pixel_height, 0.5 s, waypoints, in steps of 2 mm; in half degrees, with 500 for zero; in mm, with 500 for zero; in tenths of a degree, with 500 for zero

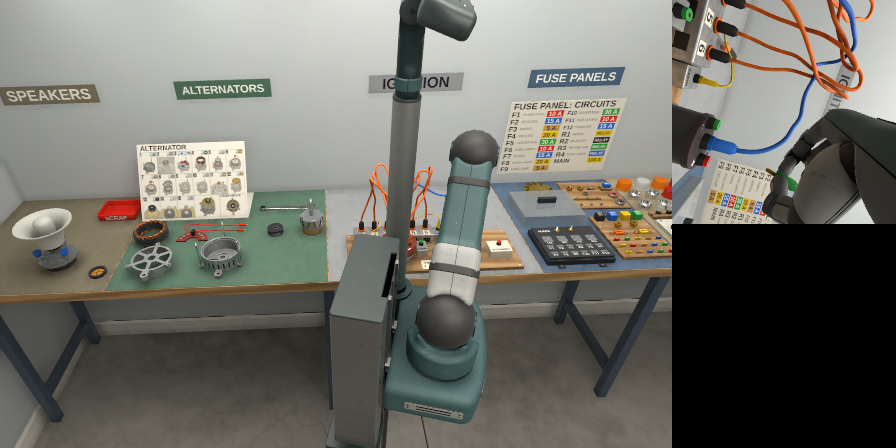R 413 824 1197, 75 35 55, -50 -25 83, 0, tips 19 36 107, 19 55 108, 7 45 62. Base. Camera 1895, -1 58 81, 100 2 0

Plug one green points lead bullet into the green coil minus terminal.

R463215515485492485500t503517489i504484488m500500500 B500500500
